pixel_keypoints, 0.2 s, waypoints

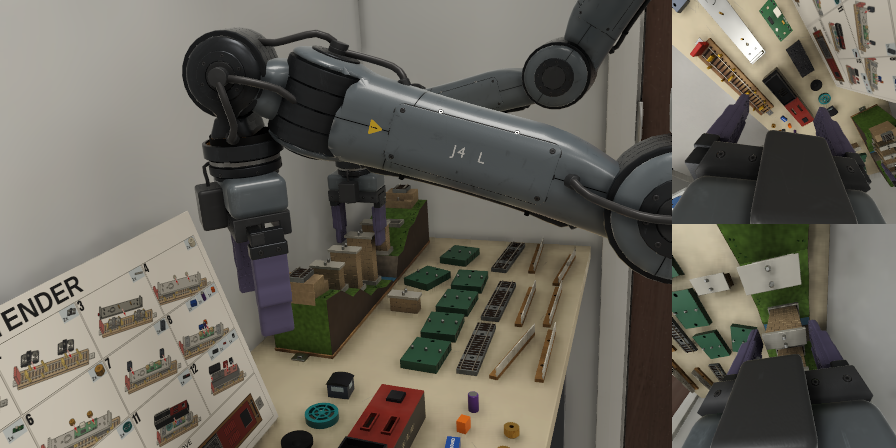R 46 22 1241, 9 95 31, -91 -5 41, 67. L -68 69 623, 9 95 31, -31 -27 91, 94. Base. Camera 516, -9 -95 -31

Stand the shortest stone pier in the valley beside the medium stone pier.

R518415497545510497501506497 L410423500
